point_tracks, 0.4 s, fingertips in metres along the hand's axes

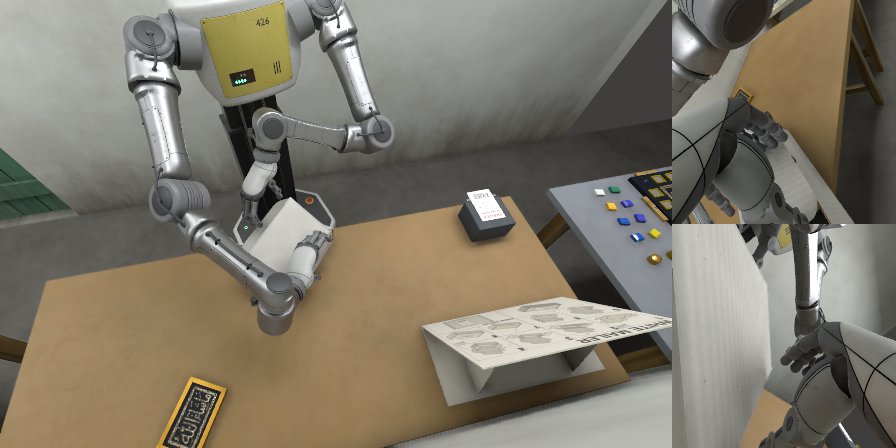R -51 92 876, 39 6 92, 12 -99 2, 87, tips 10 -1 134, 25 103 135, 7 103 135, -11 104 131. L -199 -48 903, 18 58 79, 58 -71 40, 87, tips 10 0 134, 25 -102 136, 7 -103 136, -11 -103 131. Base. Camera 877, 0 -55 -83
0: (294.4, 258.3, 0.766)
1: (314.1, 276.0, 0.876)
2: (318.8, 237.1, 0.877)
3 thumb: (0.010, -0.001, 0.134)
4 index: (0.025, 0.103, 0.135)
5 middle: (0.007, 0.103, 0.135)
6 ring: (-0.011, 0.104, 0.131)
10: (248.0, 176.2, 0.808)
11: (277.0, 193.1, 0.924)
12: (252.0, 219.2, 0.882)
13 thumb: (0.010, 0.000, 0.134)
14 index: (0.025, -0.102, 0.136)
15 middle: (0.007, -0.103, 0.136)
16 ring: (-0.011, -0.103, 0.131)
base: (0.000, 0.000, 0.000)

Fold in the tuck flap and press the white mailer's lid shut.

0: (284.1, 257.8, 0.760)
1: (307.1, 277.8, 0.868)
2: (309.6, 234.1, 0.872)
3 thumb: (0.009, -0.007, 0.134)
4 index: (0.025, 0.109, 0.135)
5 middle: (0.007, 0.109, 0.135)
6 ring: (-0.011, 0.108, 0.131)
10: (248.1, 176.5, 0.808)
11: (277.1, 193.2, 0.924)
12: (252.1, 219.4, 0.882)
15 middle: (0.007, -0.102, 0.136)
16 ring: (-0.011, -0.103, 0.132)
